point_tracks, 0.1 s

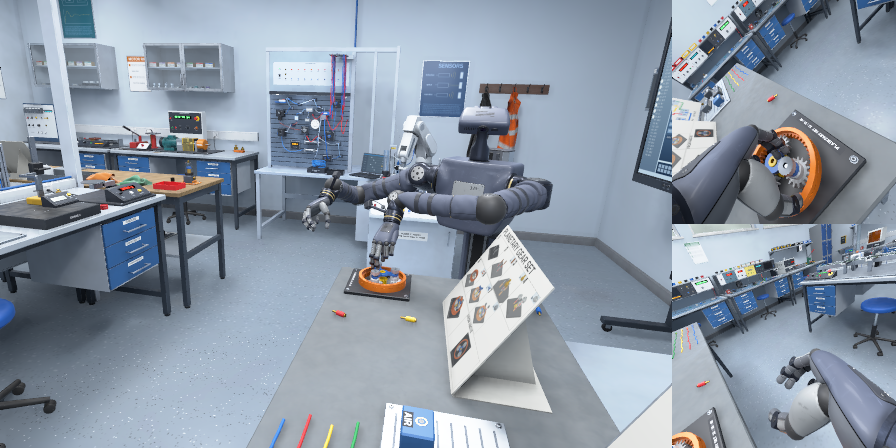R -59 8 1443, 23 82 -51, -94 6 -33, 35, tips 15 22 124, 24 71 125, 6 72 125, -10 40 66, -21 39 60. L 147 128 1347, -3 96 28, 45 -24 86, 57, tips 15 -11 124, 24 -83 126, 6 -82 126, -10 -40 66, -21 -39 59. Base. Camera 562, 3 -96 -28
0: (312.0, 199.0, 1.505)
1: (325.9, 224.7, 1.452)
2: (311.5, 225.7, 1.434)
3: (0.015, 0.022, 0.124)
4: (0.024, 0.071, 0.125)
5: (0.006, 0.072, 0.125)
6: (-0.010, 0.040, 0.066)
7: (-0.021, 0.039, 0.060)
10: (380.5, 227.0, 1.313)
11: (382.1, 257.3, 1.380)
12: (374.0, 264.5, 1.314)
13: (0.015, -0.011, 0.124)
14: (0.024, -0.083, 0.126)
15: (0.006, -0.082, 0.126)
16: (-0.010, -0.040, 0.066)
17: (-0.021, -0.039, 0.059)
base: (0.000, 0.000, 0.000)

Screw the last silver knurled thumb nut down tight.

0: (312.0, 199.1, 1.505)
1: (325.9, 224.7, 1.452)
2: (311.5, 225.7, 1.434)
3: (0.015, 0.021, 0.124)
4: (0.023, 0.072, 0.125)
5: (0.006, 0.073, 0.125)
13: (0.015, -0.010, 0.125)
